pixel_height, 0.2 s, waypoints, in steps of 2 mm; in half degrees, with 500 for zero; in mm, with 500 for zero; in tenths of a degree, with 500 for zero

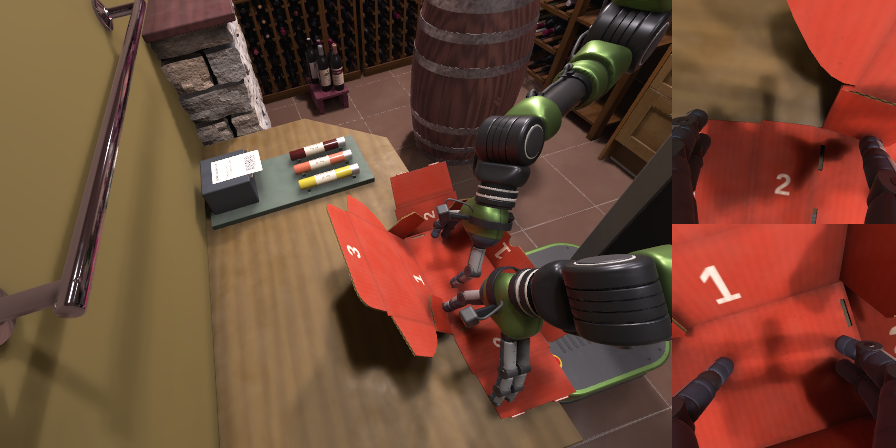R 150 568 347, -35 94 1, -7 -4 100, 91, tips 0 -54 146, 12 53 147, -12 54 147. L 151 551 168, -27 95 -19, -30 10 95, 126, tips 0 77 145, 12 -74 147, -12 -74 147. Base. Camera 1410, -10 78 61, 99 12 0

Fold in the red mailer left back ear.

R447257415500500499485t500500501i500500499m500490502 L489351432500500500500t500499500i500500500m500500500 B500500500
